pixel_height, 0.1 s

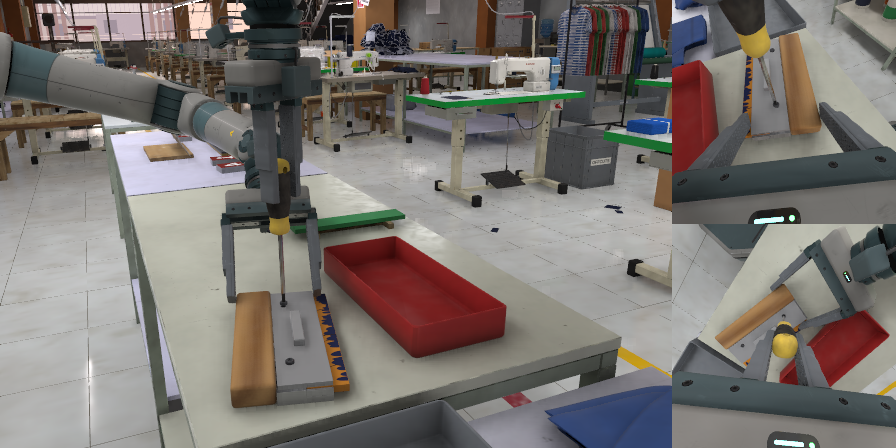R -76 198 749, 0 100 -1, 60 1 80, 31. L -96 353 779, 11 64 -76, -99 1 -13, 111. Base. Camera 389, -1 31 95, 100 2 0

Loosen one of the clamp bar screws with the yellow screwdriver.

R281191188500424500469 L273288036500500500496 B500500500
